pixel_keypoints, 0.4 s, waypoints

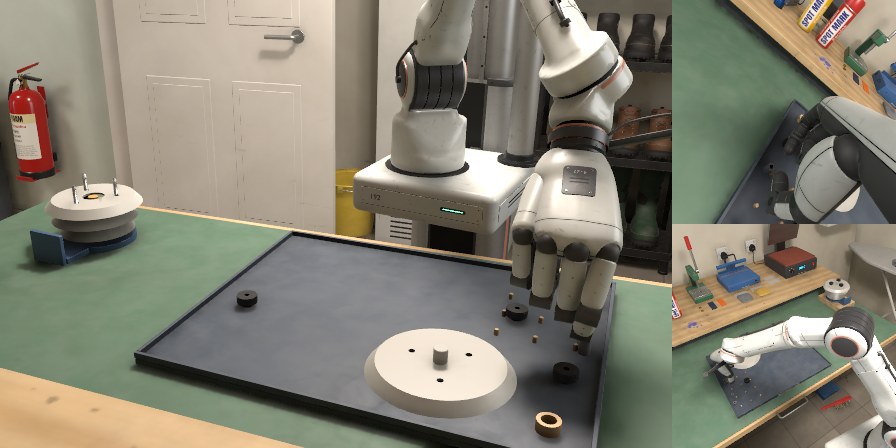R 271 115 791, 0 93 37, -29 35 -89, 15, tips 24 41 155, 24 93 157, 8 61 105, -14 58 93, -30 56 85. Base. Camera 1263, 0 -93 -36

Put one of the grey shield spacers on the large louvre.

R755541512740676506741694516t500504500i501492500m500500500r500500500l501500499 B500500500
